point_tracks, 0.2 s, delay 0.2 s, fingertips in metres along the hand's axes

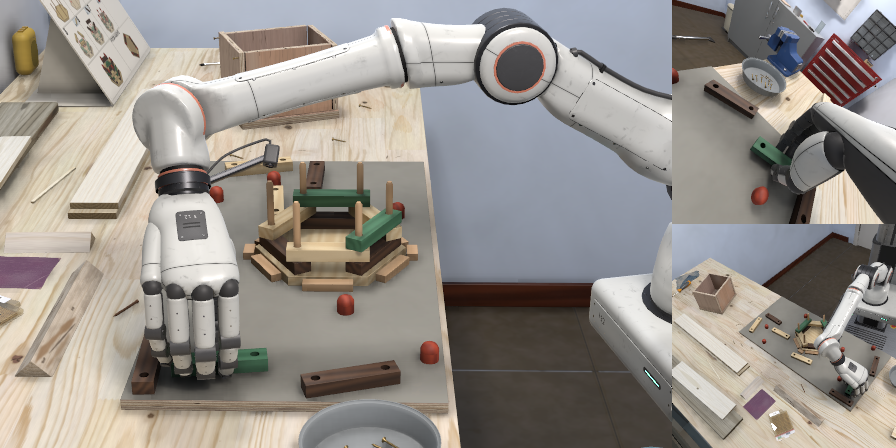R -143 156 1339, 1 91 41, 19 40 -90, 21, tips 22 44 176, 30 87 178, 6 86 177, -18 84 173, -39 86 155. Base. Camera 736, -1 -91 -42
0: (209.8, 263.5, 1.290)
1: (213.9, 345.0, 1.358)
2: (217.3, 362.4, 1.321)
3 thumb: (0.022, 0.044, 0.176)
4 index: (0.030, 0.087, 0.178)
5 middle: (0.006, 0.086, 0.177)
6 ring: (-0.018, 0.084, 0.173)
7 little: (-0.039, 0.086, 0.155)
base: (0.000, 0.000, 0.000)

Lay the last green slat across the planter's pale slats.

0: (219.7, 218.5, 1.311)
1: (226.0, 303.5, 1.373)
2: (224.2, 314.0, 1.349)
3 thumb: (0.022, 0.056, 0.173)
4 index: (0.029, 0.079, 0.176)
5 middle: (0.006, 0.084, 0.176)
6 ring: (-0.018, 0.081, 0.171)
7 little: (-0.039, 0.084, 0.155)
